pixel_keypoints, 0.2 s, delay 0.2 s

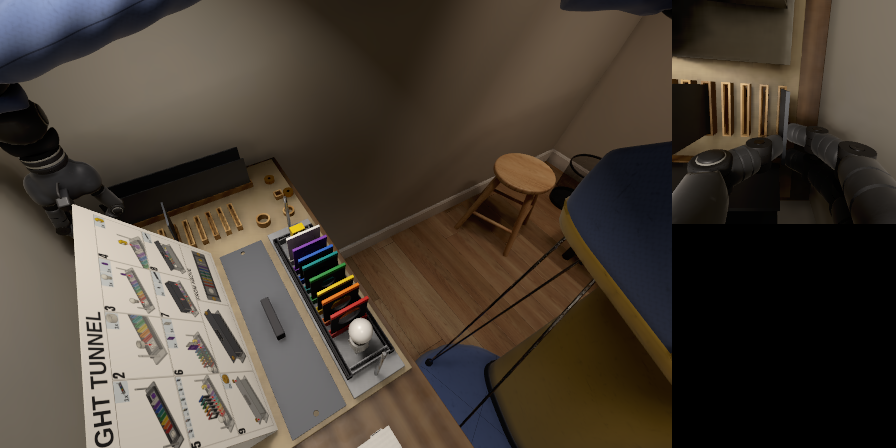R -515 9 685, -6 65 76, -87 34 -36, 0, tips 0 -11 176, 15 10 178, -15 10 177. Base. Camera 663, 1 -62 -78

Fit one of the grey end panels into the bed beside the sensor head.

R230438485t500518491i500486494m500486494 B500500500
